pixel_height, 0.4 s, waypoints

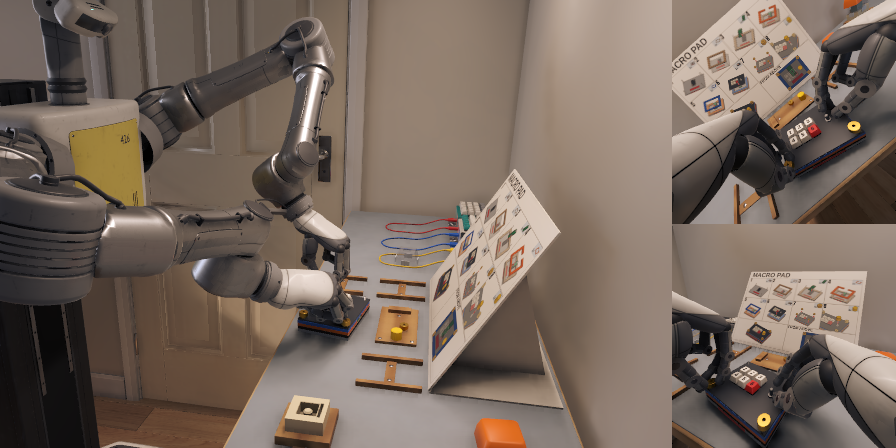R -4 436 866, 26 80 54, 97 -24 -10, 6, tips 17 40 134, 26 61 135, 7 63 135, -11 44 71. L -10 437 987, 0 100 1, -96 0 28, 1, tips 17 -40 133, 26 -62 136, 6 -52 131, -11 -46 60. Base. Camera 481, 1 30 95, 100 -2 0

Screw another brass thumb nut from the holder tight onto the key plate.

R327320029500501502521t497482503i500500500m499506503r500500500 L325285043500499501499t499477490i496521491m501500500r500501502
